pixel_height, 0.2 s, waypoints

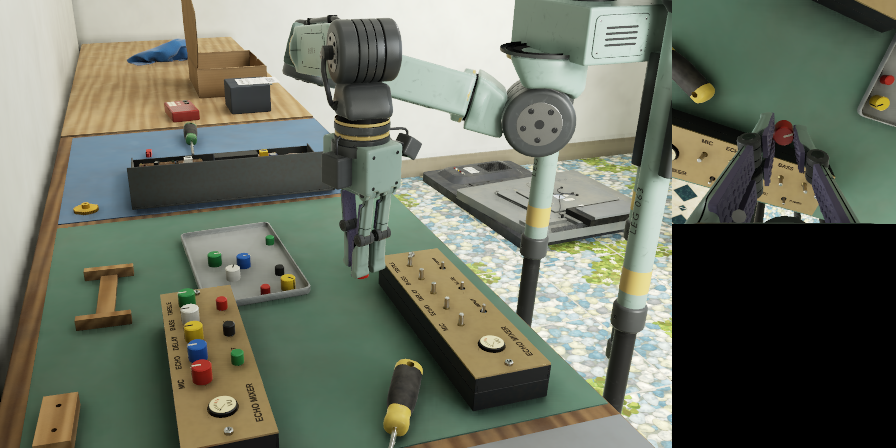R 27 376 767, -1 100 0, -60 0 80, 19. Base. Camera 487, 0 40 92, 100 1 0

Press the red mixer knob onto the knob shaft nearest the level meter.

R400263110500460499481 B500500500
